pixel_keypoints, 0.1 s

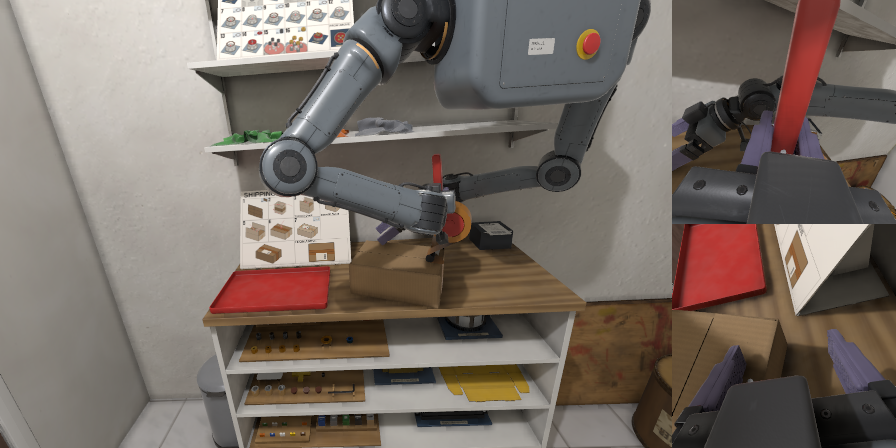R 158 36 1115, -73 62 28, 7 -34 94, 94. L 289 -85 893, 40 -31 86, 90 -2 -43, 26. Base. Camera 545, -7 -94 -34

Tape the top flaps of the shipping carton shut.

R571485502545526502543507502 L577474525588455527582459516 B500500500
